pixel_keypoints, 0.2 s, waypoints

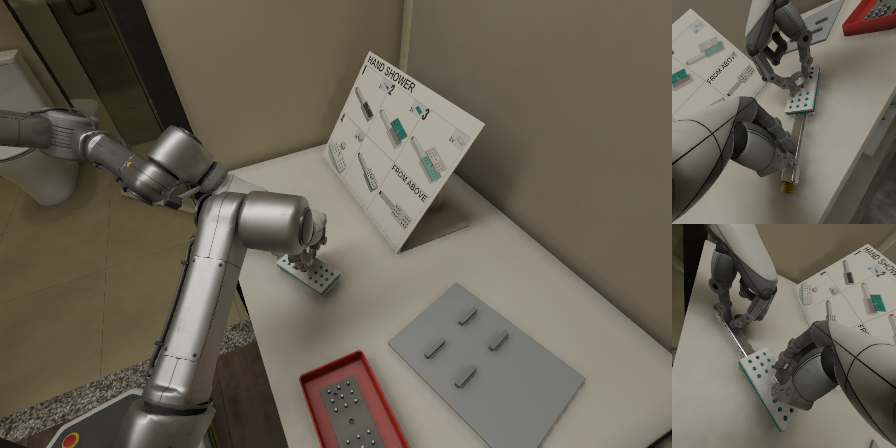R -59 66 655, 5 71 70, 18 -70 69, 19, tips 16 33 134, 26 68 135, 6 68 135, -11 46 60. L -166 26 738, 5 71 70, -100 1 7, 2, tips 17 -42 135, 26 -60 135, 7 -59 135, -11 -44 71. Base. Camera 565, -5 -71 -71

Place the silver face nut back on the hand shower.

R461485506468558513471544497t499508498i499496499m501497499r500499501 L411458511417520510430520509t500502500i500500500m500500500r500500500 B500500500
